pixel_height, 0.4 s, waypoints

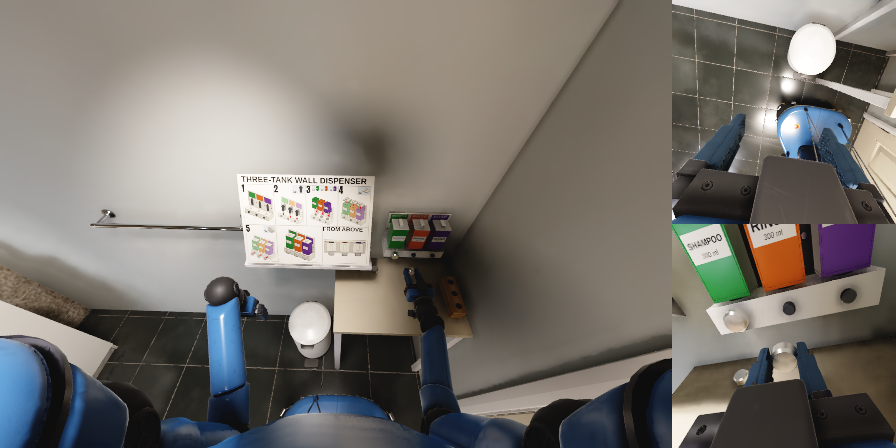R 307 809 473, -5 16 99, 100 5 4, 33. L -289 759 282, 1 99 10, 100 0 -3, 94. Base. Camera 926, 0 74 68, 100 0 0

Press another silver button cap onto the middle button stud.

R414261151518509495467 L249314166 B501500500
